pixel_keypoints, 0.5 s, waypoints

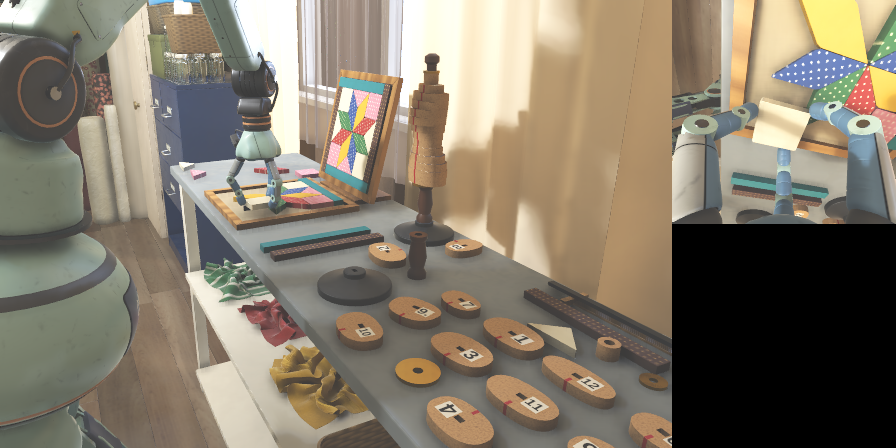R -162 -57 1211, 1 95 32, 98 -8 18, 66, tips 0 -41 147, 35 20 146, -35 20 146. Base. Camera 394, -1 -94 -33

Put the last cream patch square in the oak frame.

R420380513407463515440460512t500502500i498499500m502499500 B500500500
